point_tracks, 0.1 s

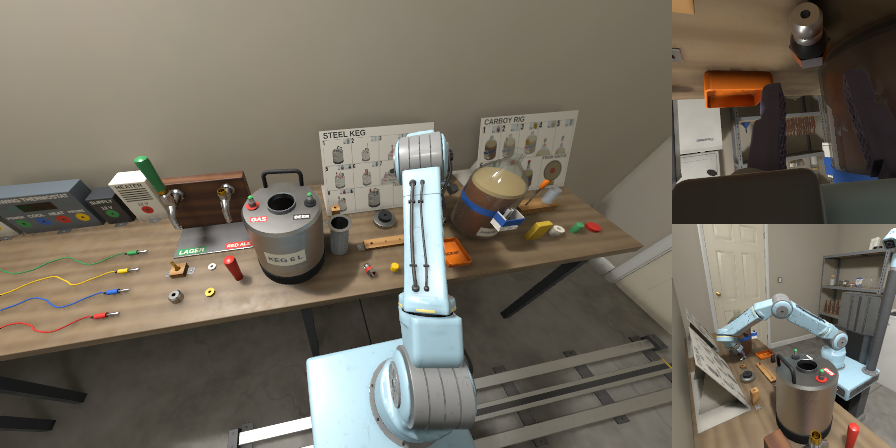R 358 -47 829, 38 87 30, 74 -49 46, 35. Camera 633, 0 -68 -73
0: (427.1, 178.1, 0.792)
1: (431.7, 213.2, 0.816)
2: (440.1, 206.2, 0.841)

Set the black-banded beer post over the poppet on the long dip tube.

0: (426.9, 179.0, 0.794)
1: (431.5, 214.0, 0.818)
2: (439.9, 206.9, 0.843)
